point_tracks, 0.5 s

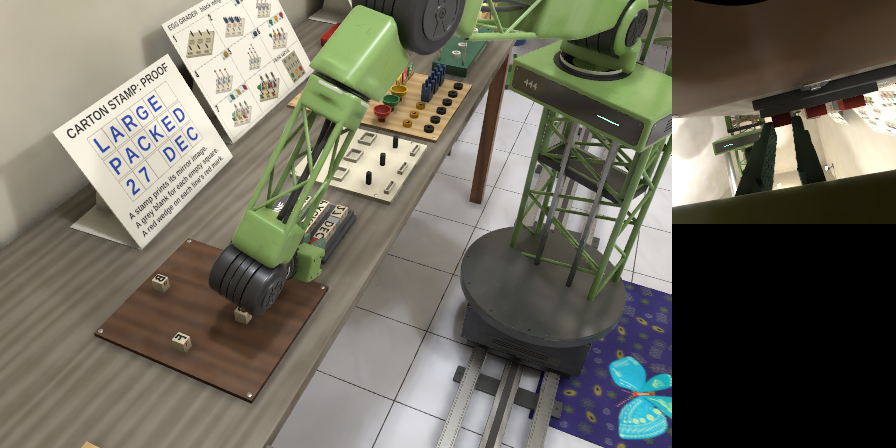R -37 31 1138, 39 -20 90, -90 -28 33, 21. Base. Camera 1611, 0 -77 -64
0: (284.7, 256.5, 1.030)
1: (324.9, 243.2, 1.131)
2: (305.1, 236.9, 1.145)
base: (0.000, 0.000, 0.000)

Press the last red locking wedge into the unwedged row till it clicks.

0: (285.1, 259.8, 1.035)
1: (322.7, 245.6, 1.138)
2: (307.8, 240.8, 1.148)
